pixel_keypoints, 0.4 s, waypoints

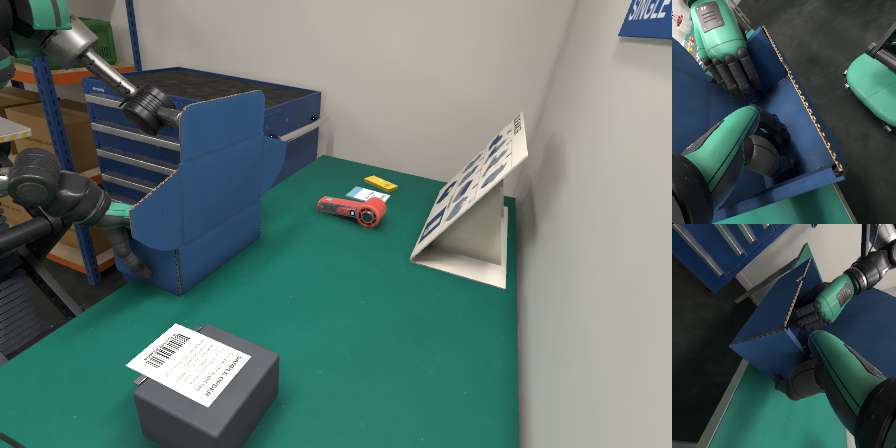R -310 73 661, 24 91 34, 44 -41 80, 27, tips 15 33 123, 21 73 125, 4 78 124, -12 84 121, -27 86 110. L -253 14 810, -3 79 61, 35 -56 75, 22, tips 15 -29 124, 21 -65 125, 4 -66 125, -13 -66 122, -28 -68 109. Base. Camera 1244, 9 -87 -48

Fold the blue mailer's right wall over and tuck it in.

R289467497311571509325559487t503522492i499483496m500497500r500494500l500500500 L369444508386505513371528504t500500500i501478502m499500500l500500500
